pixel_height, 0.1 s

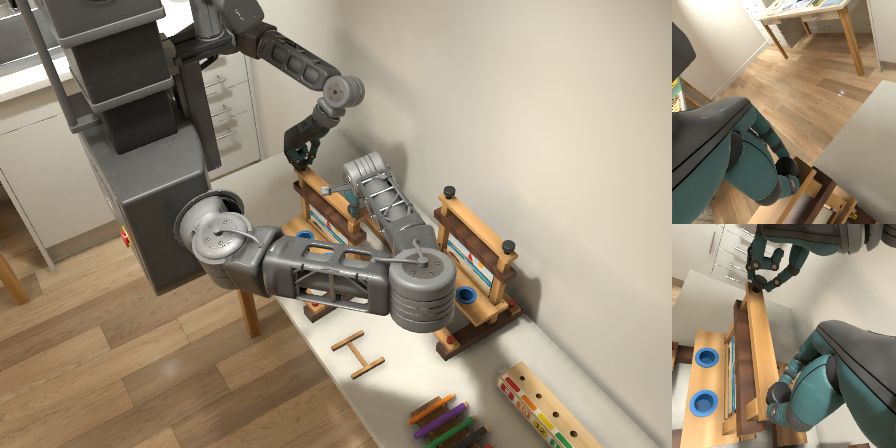R 5 1055 1024, 0 100 0, -10 0 99, 12, tips 16 27 124, 15 63 125, 7 45 63, -10 43 56. L -116 1054 1183, 0 100 0, 98 0 20, 9, tips 15 -31 124, 16 -66 125, 7 -45 63, -10 -43 56. Base. Camera 1366, -2 73 68, 100 3 0

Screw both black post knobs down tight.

R353206312500499500501t500498500i501501500m500500500r500499500 L302160312500499500499t500501500i499499500m500500500r500500500 B500500500
